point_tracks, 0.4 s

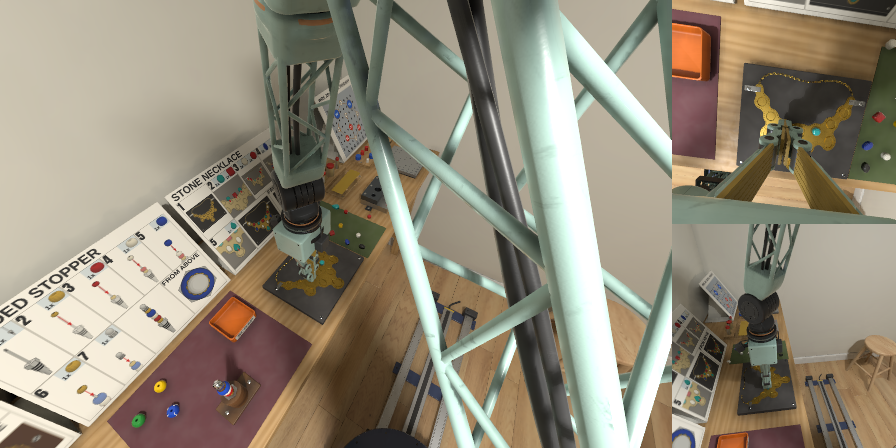R -78 147 772, -1 66 75, 52 -64 57, 0. Camera 729, 0 -66 -75
0: (305.4, 249.1, 0.682)
1: (306.5, 275.4, 0.767)
2: (310.4, 270.3, 0.778)

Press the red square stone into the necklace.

0: (311.0, 232.7, 0.694)
1: (307.9, 263.3, 0.771)
2: (318.6, 252.7, 0.797)
